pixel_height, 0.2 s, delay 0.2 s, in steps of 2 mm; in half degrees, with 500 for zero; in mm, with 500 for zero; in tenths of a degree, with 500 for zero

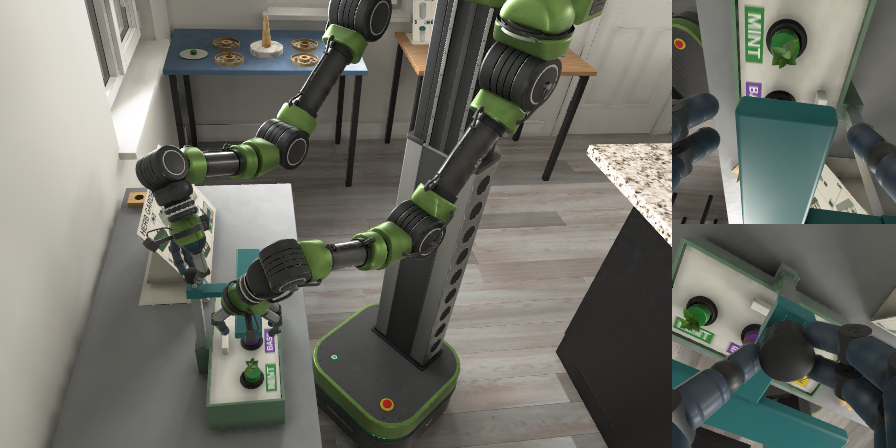R -252 794 771, -2 100 -1, -67 -1 74, 23, tips 0 -20 145, 12 21 146, -12 19 146. L -126 852 678, -3 98 20, -99 0 -14, 77, tips 0 48 145, 12 -47 146, -12 -47 146. Base. Camera 1916, 4 64 77, 100 -6 0

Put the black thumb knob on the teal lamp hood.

R193274557504501502485t500506498i500495498m500494498 L248327532500500500501t500500500i500500500m500500500
